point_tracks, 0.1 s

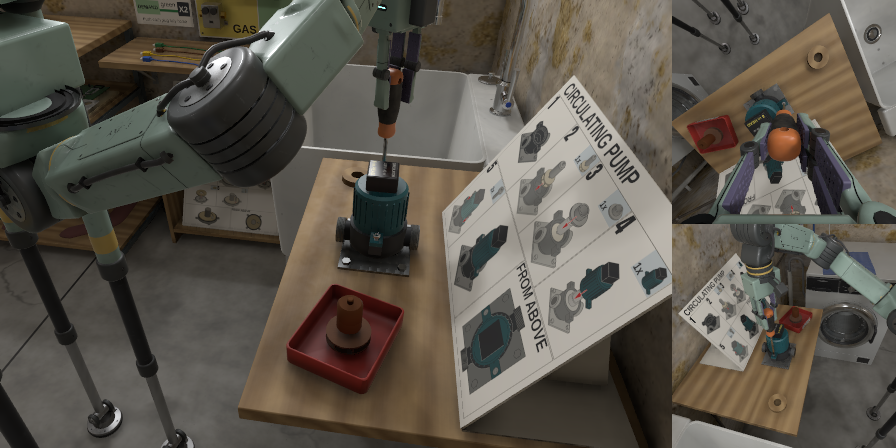R 79 -191 712, -3 80 60, 64 -44 63, 31. Base. Camera 511, 2 -80 -60
0: (398.8, 0.8, 0.640)
1: (379.7, 95.2, 0.696)
2: (400.0, 85.3, 0.728)
base: (0.000, 0.000, 0.000)

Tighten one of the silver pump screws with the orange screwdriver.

0: (398.6, 0.2, 0.640)
1: (388.4, 95.2, 0.695)
2: (391.3, 84.5, 0.728)
